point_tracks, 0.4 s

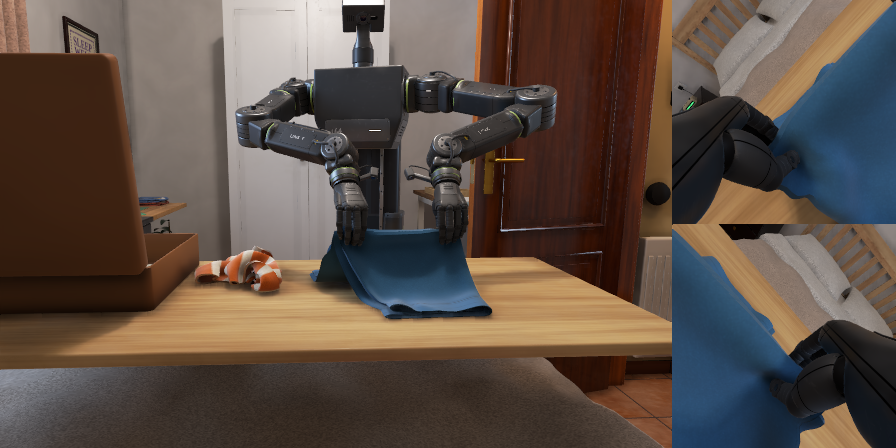R 43 31 947, 0 99 15, 23 15 -96, 2, tips 15 38 101, 14 55 105, 3 52 105, -11 49 103, -24 49 92. L 223 29 964, 0 99 15, 7 -15 99, 0, tips 18 -41 100, 15 -55 105, 3 -51 105, -10 -48 103, -23 -49 92. Base. Camera 1090, 0 -99 -15
0: (356.3, 179.6, 0.929)
1: (354.4, 236.9, 0.958)
2: (357.4, 238.8, 0.936)
3: (0.015, 0.038, 0.101)
4: (0.014, 0.055, 0.105)
5: (0.003, 0.052, 0.105)
6: (-0.011, 0.049, 0.103)
7: (-0.024, 0.049, 0.092)
10: (443.1, 179.4, 0.946)
11: (440.4, 235.8, 0.974)
12: (441.8, 237.5, 0.954)
13: (0.018, -0.041, 0.100)
14: (0.015, -0.055, 0.105)
15: (0.003, -0.051, 0.105)
16: (-0.010, -0.048, 0.103)
17: (-0.023, -0.049, 0.092)
base: (0.000, 0.000, 0.000)

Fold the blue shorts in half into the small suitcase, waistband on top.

0: (356.2, 171.0, 0.925)
1: (354.5, 228.9, 0.953)
2: (357.1, 230.4, 0.934)
3: (0.018, 0.064, 0.084)
4: (0.017, 0.032, 0.096)
5: (0.004, 0.042, 0.101)
6: (-0.011, 0.047, 0.102)
7: (-0.023, 0.050, 0.092)
10: (443.8, 170.9, 0.943)
11: (441.0, 227.8, 0.971)
12: (442.4, 229.3, 0.951)
13: (0.019, -0.066, 0.084)
14: (0.017, -0.032, 0.096)
15: (0.004, -0.040, 0.101)
16: (-0.010, -0.047, 0.103)
